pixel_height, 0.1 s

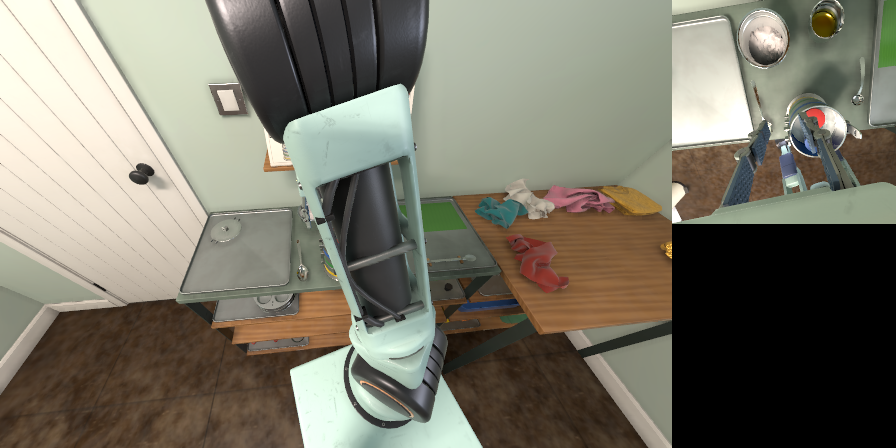R -51 491 460, -1 100 3, 97 1 23, 52. Base. Head -20 48. Camera 688, 0 74 67, 100 0 0

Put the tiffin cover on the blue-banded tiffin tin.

R301218187503486502497
